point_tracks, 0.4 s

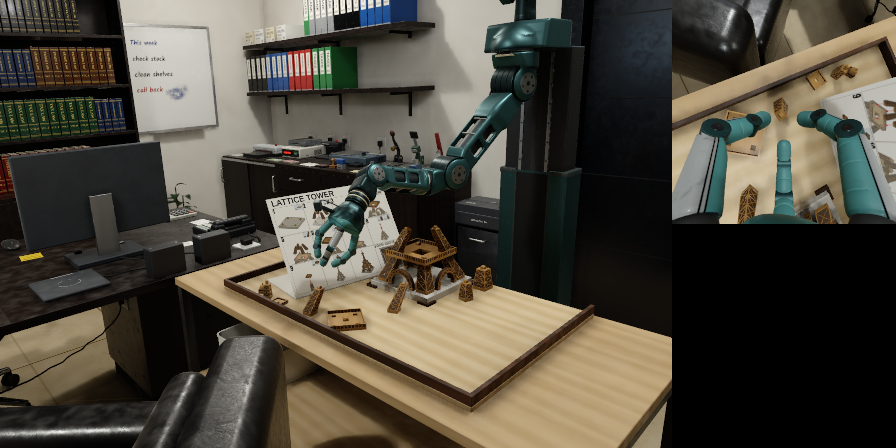R -25 89 1318, -46 86 20, 15 -15 98, 37, tips 0 -27 152, 23 13 152, -23 13 152. Base. Camera 594, -4 -96 -26
0: (347.2, 217.1, 1.293)
1: (323.5, 259.9, 1.290)
2: (327.3, 255.2, 1.345)
3: (0.000, -0.027, 0.152)
4: (0.023, 0.013, 0.152)
5: (-0.023, 0.013, 0.152)
base: (0.000, 0.000, 0.000)

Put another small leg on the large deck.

0: (347.8, 231.4, 1.302)
1: (324.3, 273.9, 1.299)
2: (328.0, 268.6, 1.355)
3: (0.000, -0.026, 0.152)
4: (0.023, 0.014, 0.152)
5: (-0.024, 0.014, 0.152)
